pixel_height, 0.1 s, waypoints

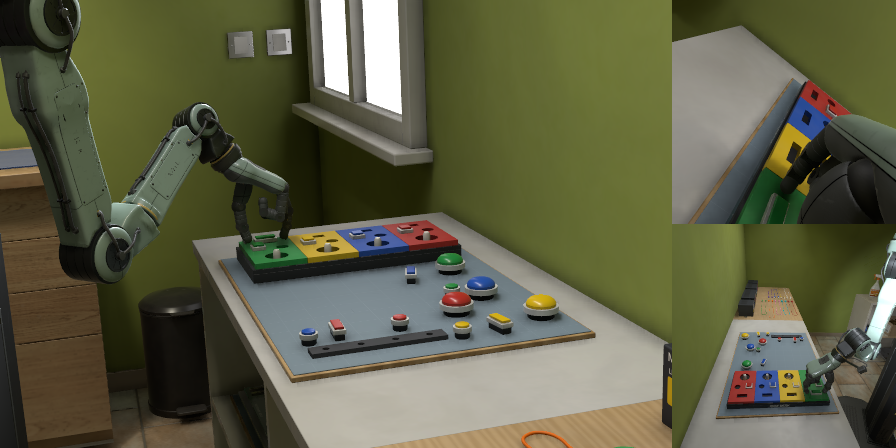R -165 501 2023, 0 100 -1, 97 0 25, 35, tips 19 18 149, 20 92 150, 8 53 80, -13 50 71. Base. Camera 572, -1 24 97, 100 5 0

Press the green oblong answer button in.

R265232071500498500501t500501500i500501500m500501504r500499507 B500500500
